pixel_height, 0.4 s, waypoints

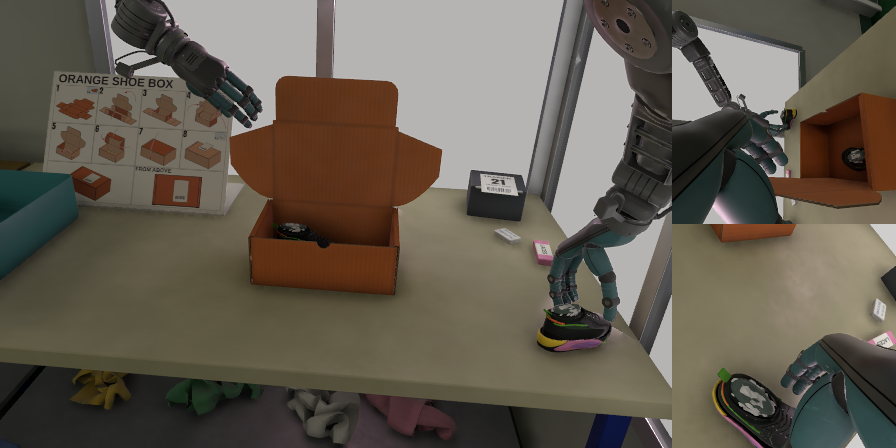R 383 435 654, 12 94 -33, -36 35 87, 73, tips 15 3 124, 21 91 125, 4 91 125, -12 92 121. L -169 239 931, 54 76 36, -60 5 80, 65, tips 15 -7 124, 21 -87 125, 4 -87 125, -13 -87 121. Base. Camera 495, 2 43 90, 100 -4 0

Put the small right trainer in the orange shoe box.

R574322029501501499501t500500500i500499500m500500500r500500500 L236114256500500500501i500501500m500500500 B500500500
